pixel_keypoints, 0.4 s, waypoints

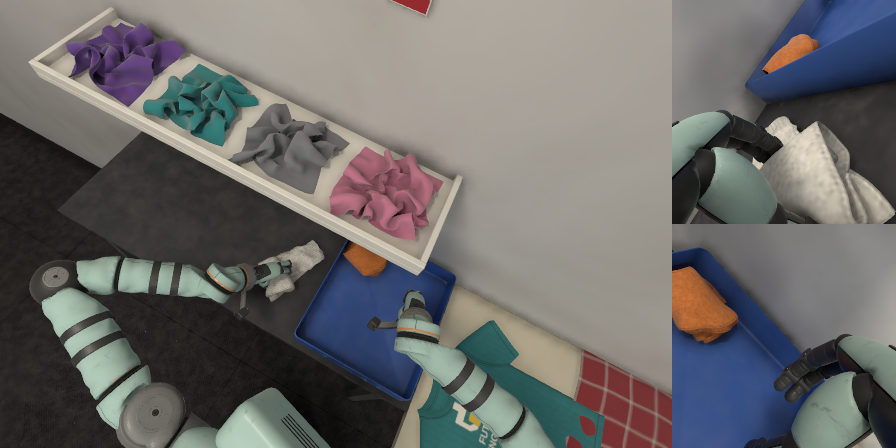R 158 205 847, -12 45 89, 46 -77 45, 43, tips 12 11 105, 17 67 105, 3 67 105. L -160 147 974, 8 32 94, -84 53 -11, 57, tips 13 -6 106, 17 -75 106, 4 -76 105. Base. Camera 1776, 12 -45 -89

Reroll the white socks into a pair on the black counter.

R582608500561648498572609502t500500500i500500500m500499500 L427568501431590504452568499t500497500i500501500m500503500 B500500500
